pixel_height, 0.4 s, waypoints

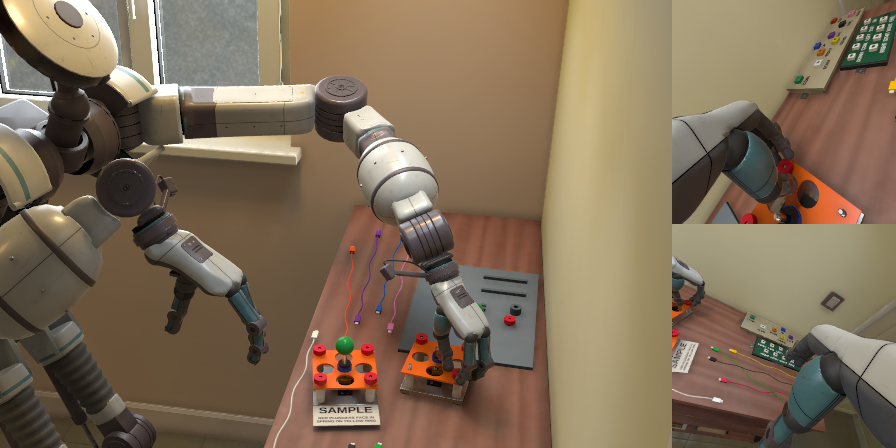R -170 741 1108, 0 100 0, 92 0 -40, 119, tips 21 -14 152, 30 130 154, 6 130 155. L 235 987 1370, 1 100 -1, -65 1 76, 22, tips 22 -34 153, 34 -76 155, 9 -77 155. Base. Camera 1059, 0 45 89, 100 -1 0

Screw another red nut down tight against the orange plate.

R214333319 L457367072500514500478t504461485i497518493m499518491 B500500500
